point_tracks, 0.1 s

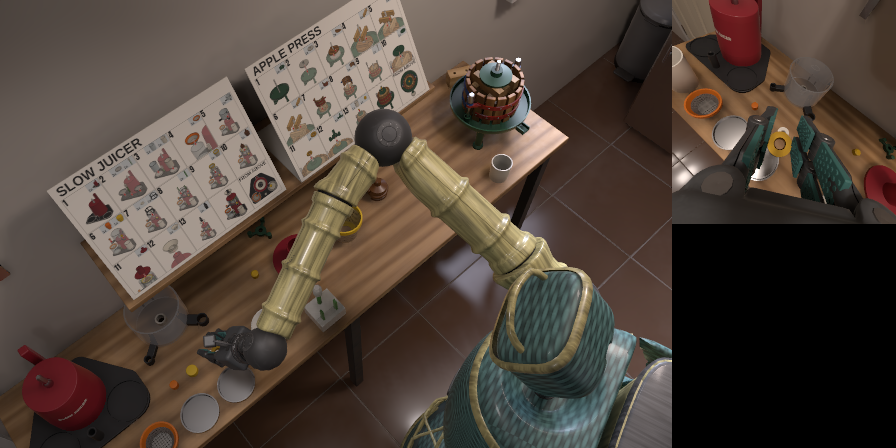R -276 280 1408, -59 15 79, 38 -81 44, 29. Base. Camera 2323, -5 -50 -87
0: (237.8, 347.0, 1.313)
1: (208.0, 356.7, 1.398)
2: (218.0, 337.2, 1.419)
base: (0.000, 0.000, 0.000)

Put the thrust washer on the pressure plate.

0: (238.4, 346.4, 1.313)
1: (209.9, 353.4, 1.400)
2: (217.1, 339.3, 1.416)
base: (0.000, 0.000, -0.111)
